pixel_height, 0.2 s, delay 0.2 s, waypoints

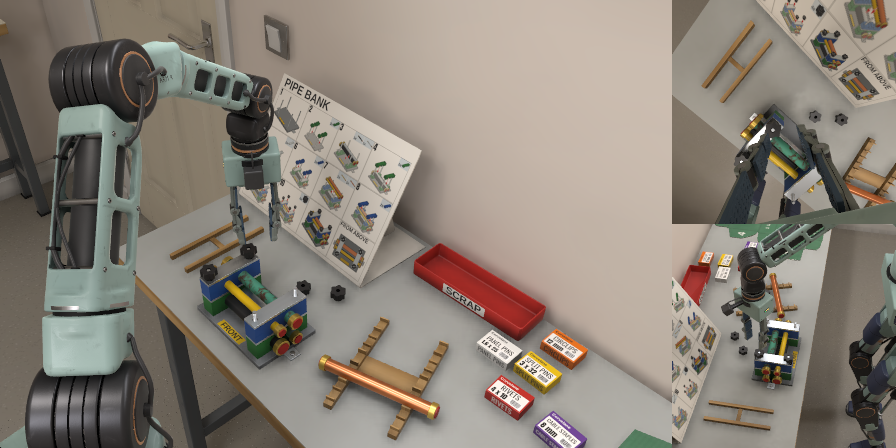R -144 815 993, 0 100 0, 98 0 18, 45. Base. Camera 974, 0 63 78, 100 0 0

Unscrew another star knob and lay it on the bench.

R248238136500534500500 B500500500
